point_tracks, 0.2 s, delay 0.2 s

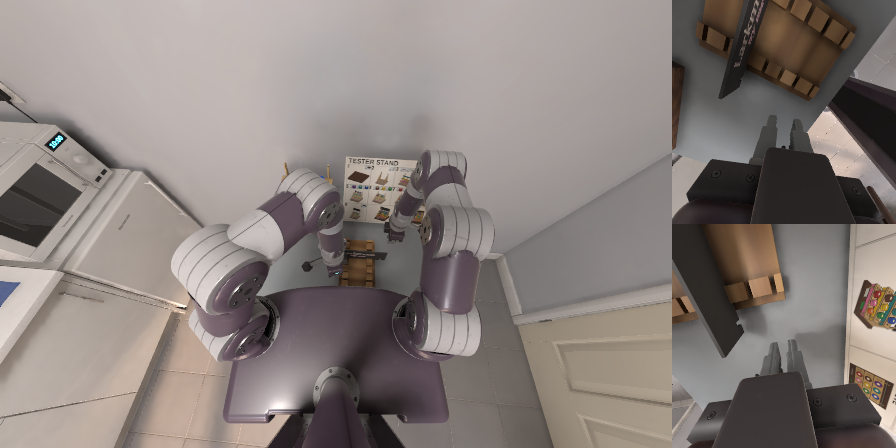R 232 63 944, 0 49 87, 10 -87 49, 13. L -11 169 826, 0 50 86, 21 84 -49, 22. Base. Head 0 60. Camera 920, 0 -50 -86
0: (396.8, 224.1, 0.839)
1: (390.0, 241.6, 0.936)
2: (389.9, 234.5, 0.952)
10: (331.8, 256.8, 0.722)
11: (333.3, 274.4, 0.816)
12: (331.0, 263.6, 0.836)
base: (0.000, 0.000, 0.000)
head: (0.001, 1.047)

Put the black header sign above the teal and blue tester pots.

0: (396.6, 223.6, 0.842)
1: (389.8, 241.0, 0.939)
2: (389.6, 234.1, 0.955)
10: (331.7, 255.9, 0.725)
11: (333.2, 273.6, 0.818)
12: (330.9, 262.9, 0.839)
base: (0.058, 0.005, -0.166)
